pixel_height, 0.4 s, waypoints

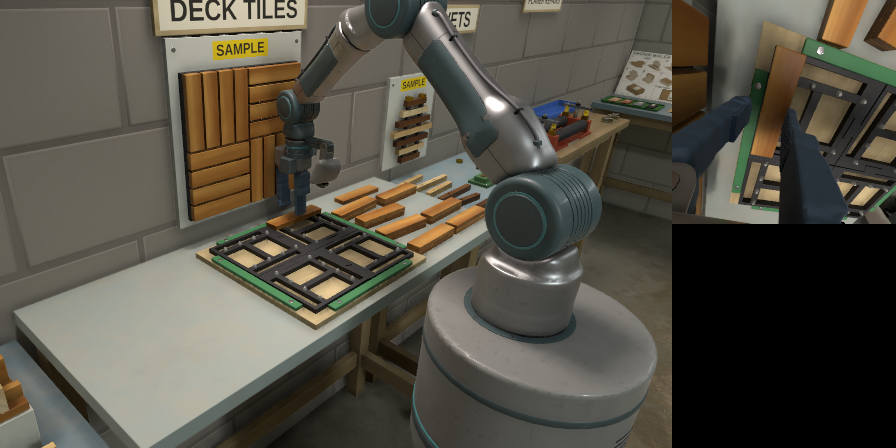R -62 524 1172, 3 100 -4, 75 -5 -66, 40. Base. Camera 582, 2 43 90, 100 -5 0

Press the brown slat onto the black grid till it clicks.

R293209050504501505500 B500500500
